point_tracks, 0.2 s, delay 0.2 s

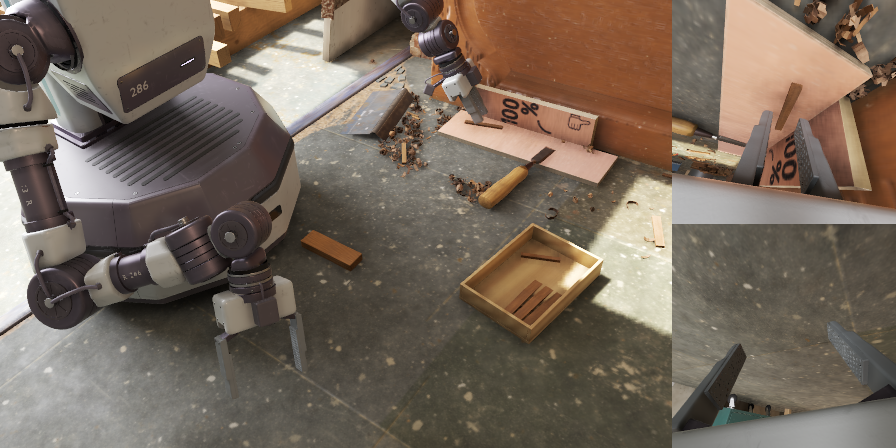R -103 226 909, 13 97 22, 84 -23 49, 104. L 359 -259 1492, 54 75 38, 43 -63 64, 28. Camera 862, -10 -74 -66
0: (253.3, 298.5, 0.883)
1: (228.1, 388.6, 0.879)
2: (302.1, 359.7, 0.940)
10: (458.6, 76.5, 1.446)
11: (483.7, 112.7, 1.507)
12: (478.3, 122.8, 1.477)

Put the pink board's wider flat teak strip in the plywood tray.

0: (253.3, 298.4, 0.883)
1: (228.1, 388.6, 0.879)
2: (302.1, 359.6, 0.940)
10: (460.6, 83.0, 1.456)
11: (485.5, 118.7, 1.516)
12: (480.2, 128.9, 1.486)
